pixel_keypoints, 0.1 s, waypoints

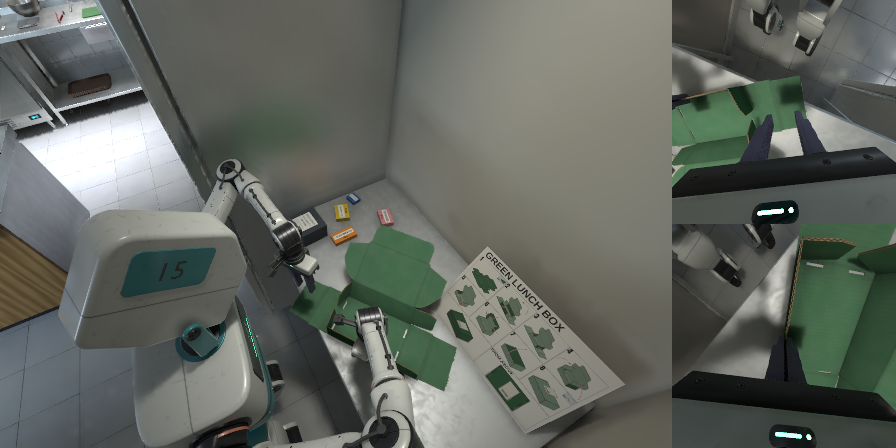R 100 387 982, 7 59 80, 46 -73 50, 2. L -99 200 1043, 12 64 75, -84 -34 42, 40. Base. Camera 1066, -4 -62 -78

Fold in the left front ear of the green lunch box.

R531670510530690511531685506 L468570462474591468481608460 B500500500
